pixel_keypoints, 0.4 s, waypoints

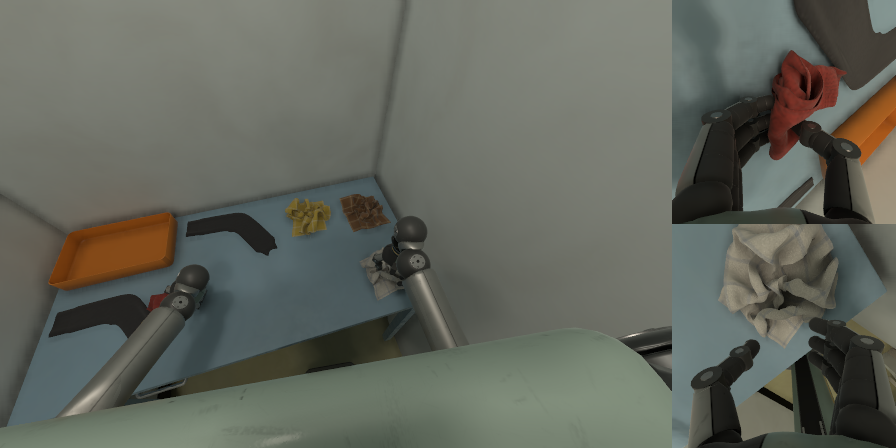R 176 152 777, -1 57 82, 90 37 -24, 57, tips 0 -38 145, 23 37 147, 0 37 147, -23 37 147. L -504 243 811, -55 42 72, -82 -42 -38, 16, tips 0 15 142, 23 -18 145, 0 -18 145, -23 -18 145. Base. Head -9 54. Camera 1625, 0 -58 -81

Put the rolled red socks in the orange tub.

R562543500541561502567578499i500500500m500500500r500500500 L360598513345606502353610501t500496500i500503500m500503500r500504500 B500500500
